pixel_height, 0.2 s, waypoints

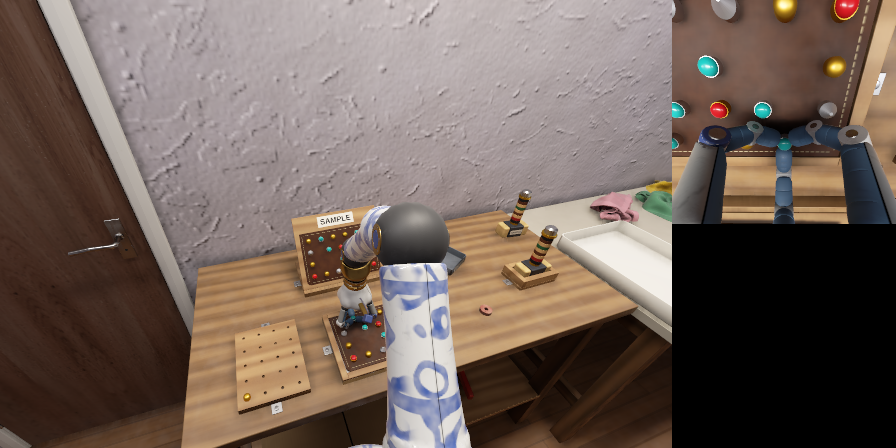R 50 710 541, 0 100 -1, -98 1 22, 11, tips 0 -13 131, 13 7 131, -12 7 131. Base. Camera 729, 0 57 82, 100 0 0

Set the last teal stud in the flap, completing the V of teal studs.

R352319020500500500504t500497500i502501500m498501500 B500500500
